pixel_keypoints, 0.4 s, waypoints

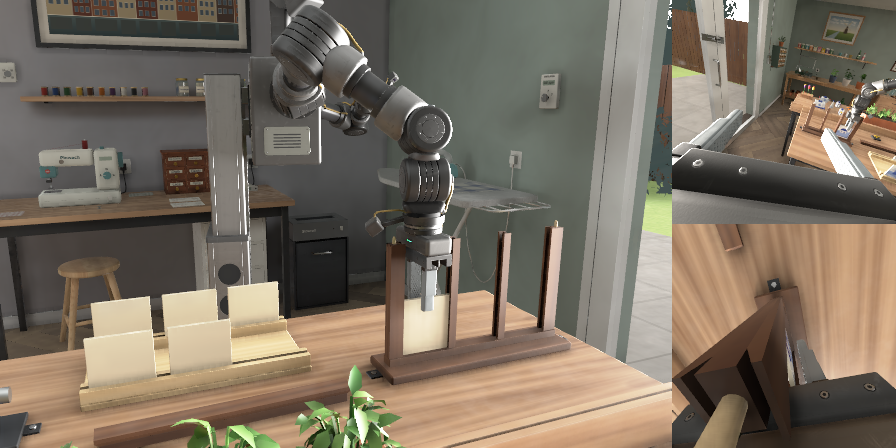R 146 130 938, 1 97 22, -35 -21 91, 36. L 237 -340 1609, 58 29 -76, -81 17 -56, 110. Base. Camera 461, 0 -98 -22

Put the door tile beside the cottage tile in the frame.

R585498496592608492574591500 L552321500 B500500500
